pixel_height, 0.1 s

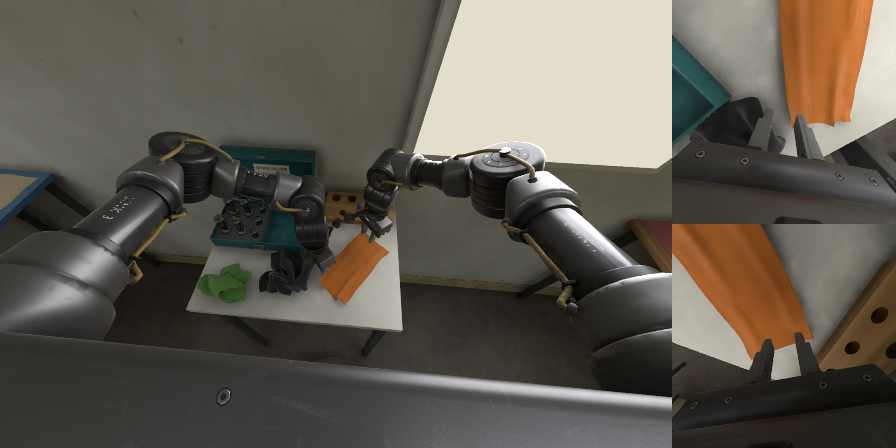R 106 682 434, -6 100 1, -57 -4 82, 30. L -45 682 326, 5 100 0, 57 -3 -82, 30. Base. Head 5 55. Camera 741, 0 82 57, 100 0 0

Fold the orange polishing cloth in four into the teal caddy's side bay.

R371240060498521500503 L321260060502521499503 B500500500 E500500
